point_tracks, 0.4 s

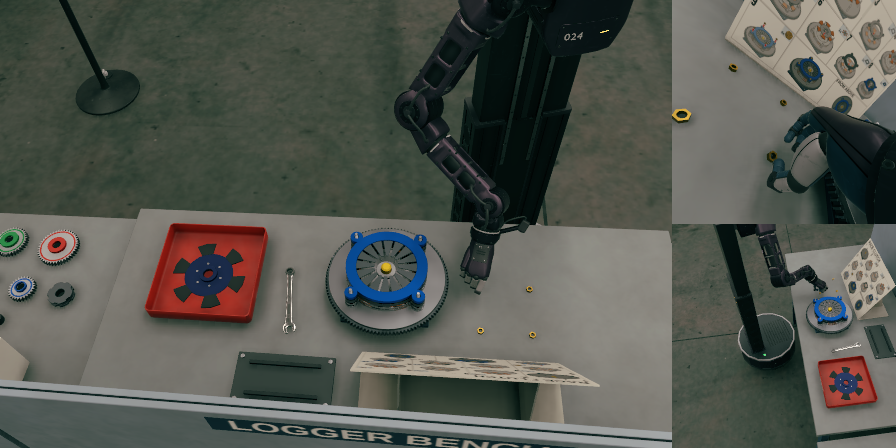R 332 135 1470, 8 58 81, -34 78 -52, 15, tips 14 20 91, 14 59 91, 5 37 63, -9 34 56, -18 33 50. Base. Camera 2170, -7 -58 -81
0: (484.6, 253.3, 1.373)
1: (480.4, 275.0, 1.480)
2: (477.1, 287.7, 1.461)
3: (0.014, 0.020, 0.091)
4: (0.014, 0.059, 0.091)
5: (0.005, 0.037, 0.063)
6: (-0.009, 0.034, 0.056)
7: (-0.018, 0.033, 0.050)
base: (0.000, 0.000, 0.000)

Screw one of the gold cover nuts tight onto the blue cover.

0: (483.4, 258.6, 1.390)
1: (478.4, 279.5, 1.497)
2: (477.1, 292.5, 1.478)
4: (0.014, 0.058, 0.092)
6: (-0.009, 0.034, 0.055)
7: (-0.017, 0.033, 0.050)
